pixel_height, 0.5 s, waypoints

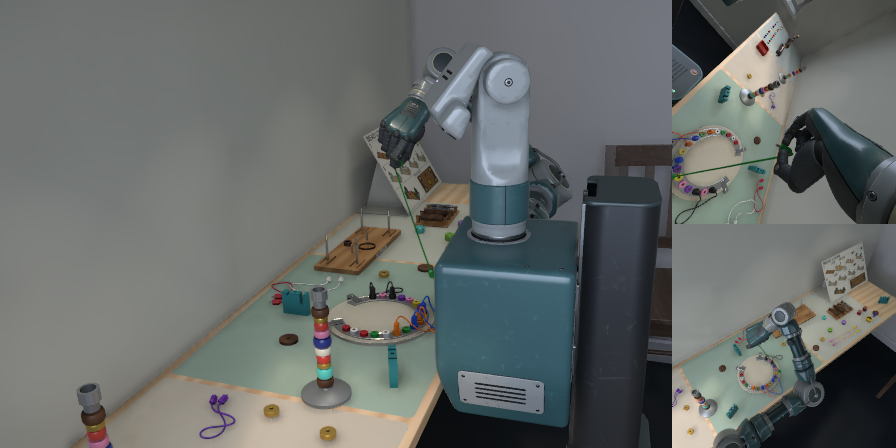R 105 338 1361, -32 93 18, -51 0 -86, 0, tips 18 36 106, 19 57 108, 7 45 63, -10 43 56, -22 42 51. Base. Camera 699, -2 32 95, 100 6 0

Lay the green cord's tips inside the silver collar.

R402165359500502499500t503522485i505477481m500500500r500499500l500500500 B500500500
